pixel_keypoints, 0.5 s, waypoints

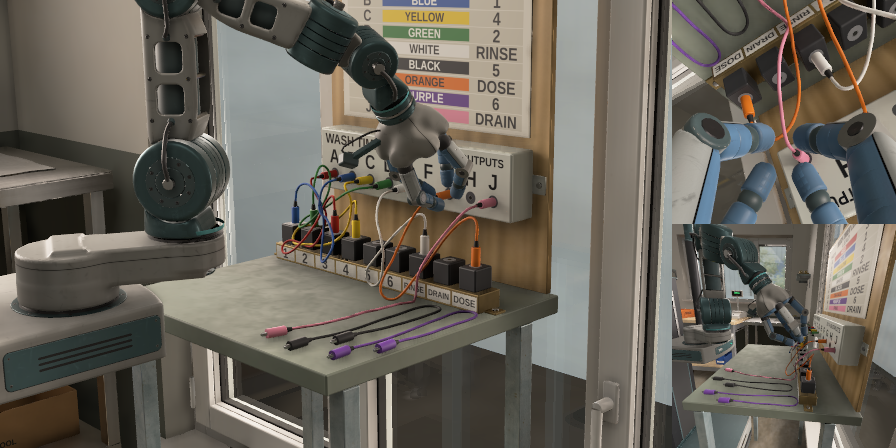R 158 -52 1676, 45 67 59, 39 -74 55, 27, tips 0 -24 158, 23 0 158, 0 23 158, -23 0 157. Base. Camera 523, -2 -97 -23

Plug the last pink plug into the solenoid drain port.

R548364487543482483577469471t500500500i500500500m500500500r500500500 B500500499
